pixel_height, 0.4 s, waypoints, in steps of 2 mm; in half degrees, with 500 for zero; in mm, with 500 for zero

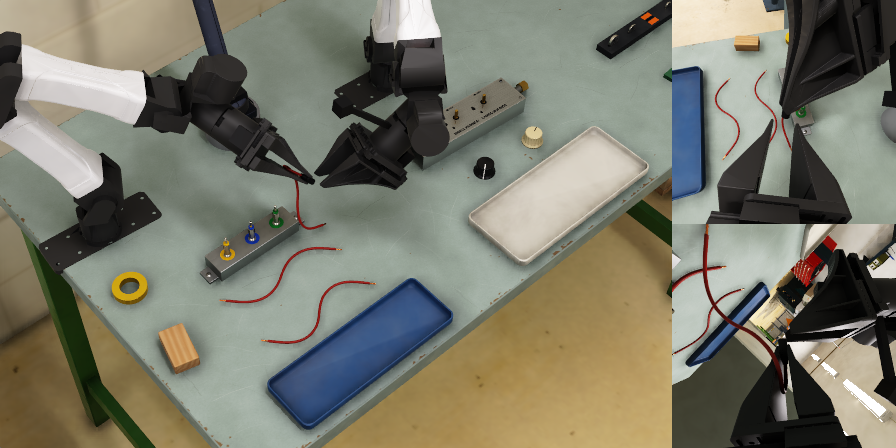R -48 1304 1129, 82 32 -48, 57 -58 58, 9. L -17 1310 1136, -69 65 -32, -31 14 94, 26. Camera 2318, 0 78 62, 100 0 0

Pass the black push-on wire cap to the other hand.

R301176505493491510491 L352165506495512479500
